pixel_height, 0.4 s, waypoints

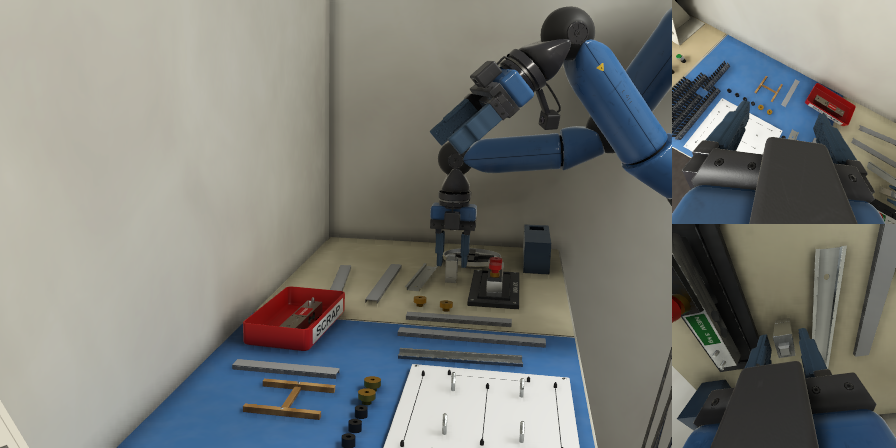R 255 450 1707, 0 100 0, -98 0 22, 42. L 166 125 1174, -74 66 -10, -13 0 99, 94. Base. Camera 497, 0 21 98, 100 0 0

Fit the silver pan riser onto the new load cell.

R451259046500500500460 L449136371 B500500500
